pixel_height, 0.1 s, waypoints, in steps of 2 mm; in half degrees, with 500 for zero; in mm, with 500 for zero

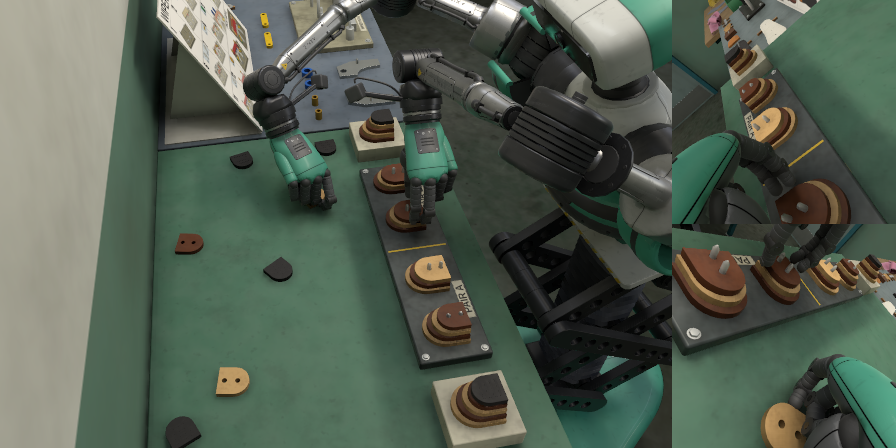R -54 769 821, 0 100 -1, 60 0 -80, 23, tips 16 21 106, 17 73 107, 6 43 67, -10 41 61, -21 40 55. L 118 712 747, -1 100 0, -15 0 99, 46, tips 15 -13 125, 23 -74 126, 6 -74 125, -10 -41 60, -22 -40 55. Camera 1624, -1 71 70, 100 1 0

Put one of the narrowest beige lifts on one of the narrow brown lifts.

R311200427500500500497t500501500i500497500m500500500r500499501l500500500 L415190472500500500515t500505500i500490500m500490500r500501504l500500502
